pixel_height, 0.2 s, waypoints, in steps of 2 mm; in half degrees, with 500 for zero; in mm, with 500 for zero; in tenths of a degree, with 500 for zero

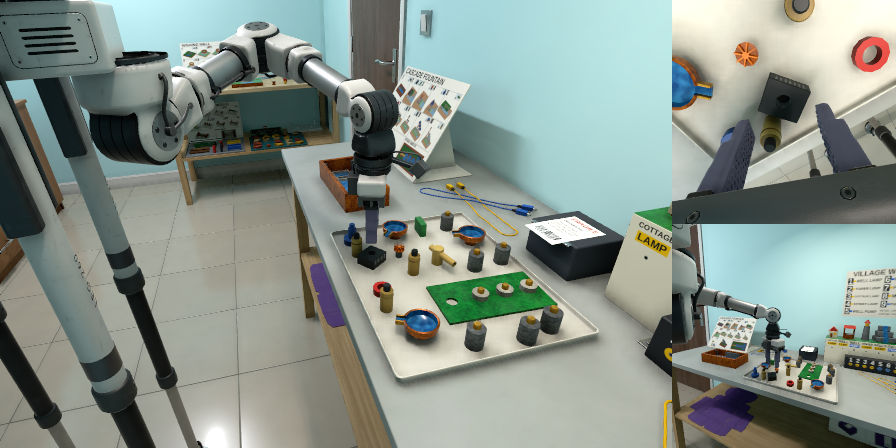R 56 380 667, 0 100 0, -14 0 -99, 53. Base. Camera 1262, -2 48 88, 100 4 0

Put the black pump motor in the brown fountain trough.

R371228440500545500505 B499500500
